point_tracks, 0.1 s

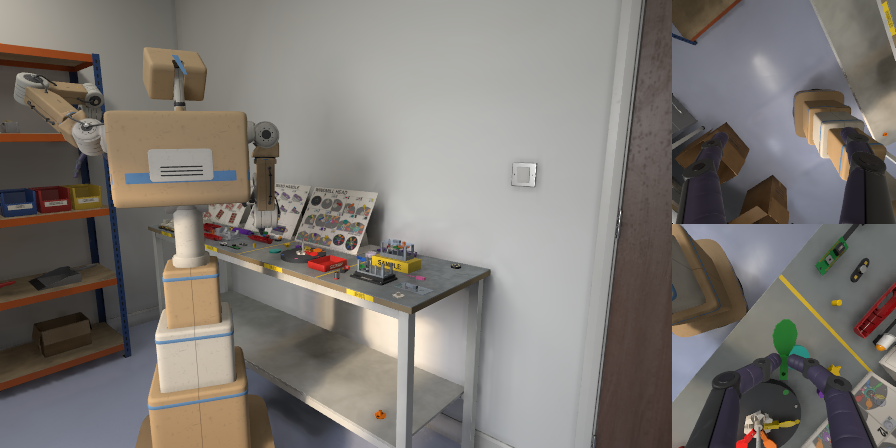R -327 30 1925, -5 92 40, 8 -39 92, 5, tips 0 -11 145, 0 11 146. L -944 -198 1710, 1 98 19, 96 -6 26, 126, tips 0 75 146, 0 -74 147. Base. Camera 501, -1 -98 -19
0: (260.7, 204.5, 1.878)
1: (260.6, 230.9, 1.914)
2: (261.9, 228.7, 1.936)
3: (0.000, -0.011, 0.145)
4: (0.000, 0.011, 0.146)
10: (92.3, 142.0, 1.688)
11: (116.1, 172.4, 1.729)
12: (75.0, 173.5, 1.691)
13: (0.000, 0.075, 0.146)
14: (0.000, -0.074, 0.147)
base: (0.000, 0.000, 0.000)

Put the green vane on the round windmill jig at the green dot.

0: (260.8, 204.5, 1.878)
1: (260.8, 230.7, 1.916)
2: (261.9, 228.8, 1.935)
3: (0.000, -0.001, 0.141)
4: (0.000, -0.003, 0.140)
10: (92.4, 142.0, 1.688)
11: (116.2, 172.4, 1.730)
12: (75.2, 173.5, 1.692)
base: (-0.046, -0.028, 0.000)
